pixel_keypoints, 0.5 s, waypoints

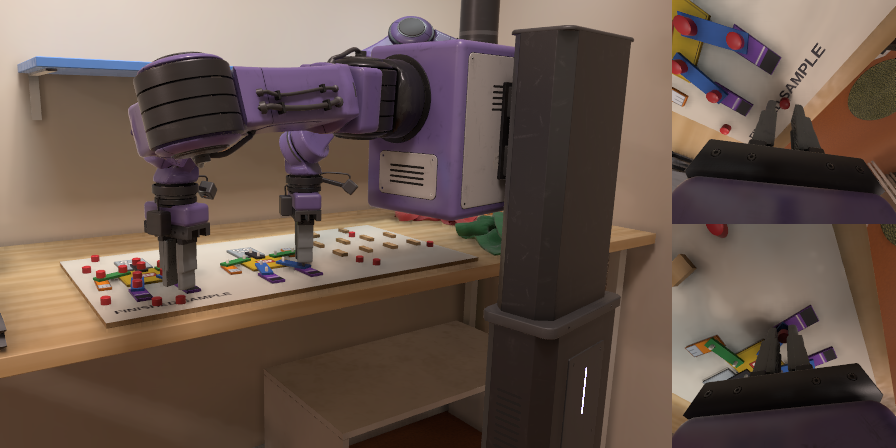R -62 58 1147, -2 98 19, 22 19 -96, 15. L -249 87 945, -1 98 19, 85 11 -52, 24. Base. Camera 321, 1 -98 -19

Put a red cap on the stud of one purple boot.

R467438497466529491468533503 L340468500
